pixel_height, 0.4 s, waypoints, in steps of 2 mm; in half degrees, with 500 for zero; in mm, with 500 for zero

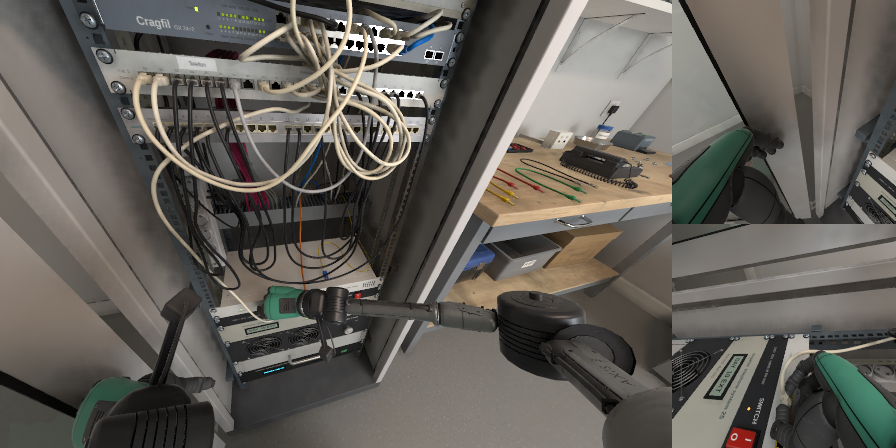R -118 556 360, -29 71 64, -95 -13 -29, 0, tips 18 36 106, 18 58 108, 7 45 63, -10 41 56, -22 42 51. L -215 401 119, 0 90 43, 100 -3 6, 96, tips 15 12 123, 21 -106 124, 4 -106 125, -13 -107 122, -28 -104 102. Camera 1169, 5 60 80, 100 -9 0

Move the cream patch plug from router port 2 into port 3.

R274306307500501500499t503522485i505478484m500500500r500502499l500500500 L163385384
